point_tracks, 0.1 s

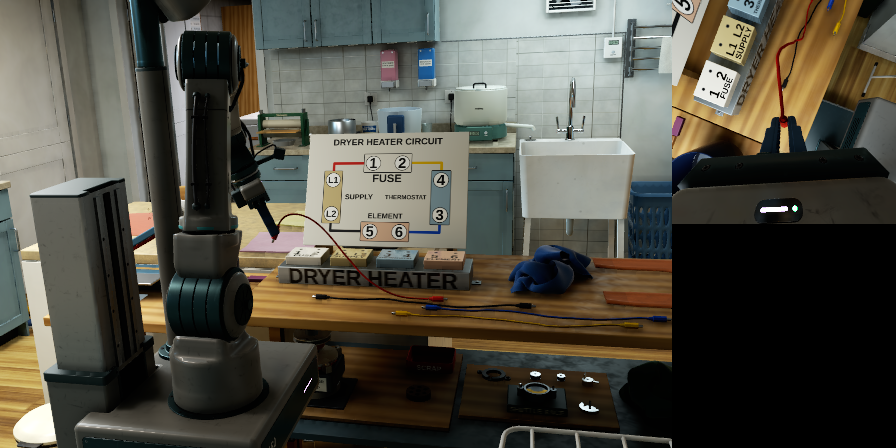R -138 11 1527, 41 86 30, 21 23 -95, 11. Base. Camera 556, -5 -97 -25
0: (247.0, 179.8, 1.491)
1: (270.8, 226.4, 1.542)
2: (272.6, 229.7, 1.513)
base: (0.000, 0.000, 0.000)

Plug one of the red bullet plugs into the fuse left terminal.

0: (237.7, 181.0, 1.538)
1: (271.4, 217.8, 1.595)
2: (273.9, 219.6, 1.576)
